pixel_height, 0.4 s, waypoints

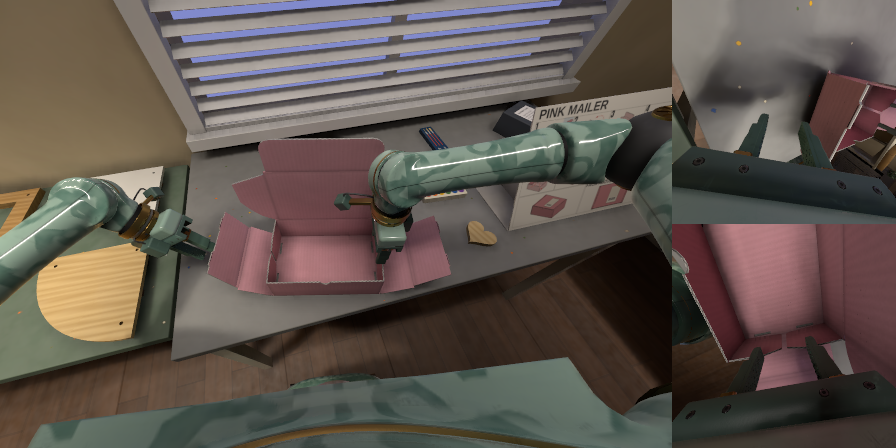R 95 478 266, 0 100 1, -3 -1 100, 59. L -290 493 259, 53 85 1, 85 -53 1, 43. Base. Head -6 56. Camera 564, 0 83 56, 100 0 0

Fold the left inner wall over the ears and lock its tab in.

R377246076501500500501 L215252059500500501500 B500500500
